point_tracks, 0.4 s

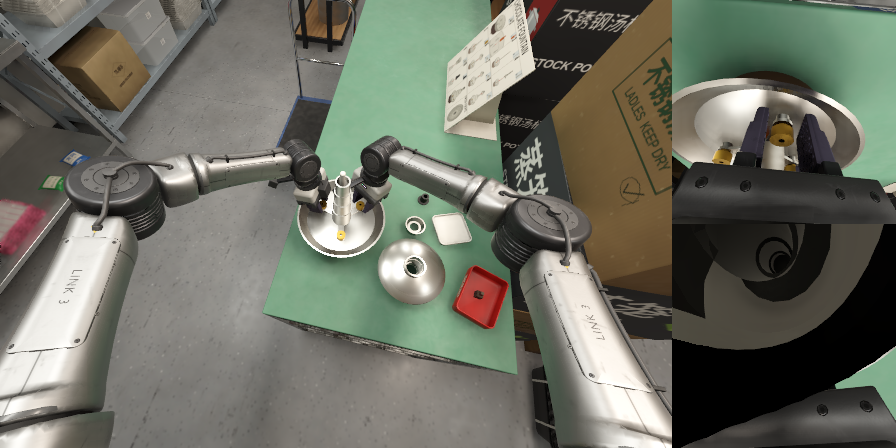R 79 -63 724, -14 54 83, -65 -68 33, 34. L -50 -61 723, 18 48 86, 33 -85 40, 33. Base. Camera 716, 0 -43 -90
0: (374.2, 171.4, 0.624)
1: (369.3, 207.2, 0.715)
2: (356.4, 195.0, 0.733)
10: (305.7, 174.6, 0.620)
11: (320.6, 194.1, 0.734)
12: (314.0, 209.2, 0.713)
base: (0.000, 0.000, 0.000)

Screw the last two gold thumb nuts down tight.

0: (364.0, 167.2, 0.629)
1: (368.9, 200.0, 0.725)
2: (350.2, 198.8, 0.727)
10: (305.4, 183.7, 0.609)
11: (313.5, 197.3, 0.729)
12: (321.1, 211.9, 0.709)
